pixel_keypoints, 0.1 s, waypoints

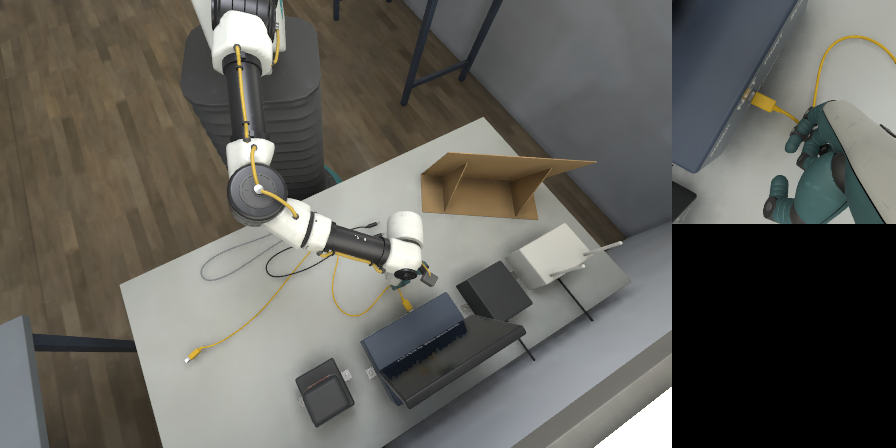R 208 137 817, 66 22 72, -65 64 41, 14, tips 17 27 107, 17 68 107, 6 44 75, -10 40 66, -21 39 59. Base. Camera 1682, 1 -39 -92

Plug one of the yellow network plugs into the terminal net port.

R545575503573589502560601500t500500500i500499500m499500500r500499499l500500499 B500500500
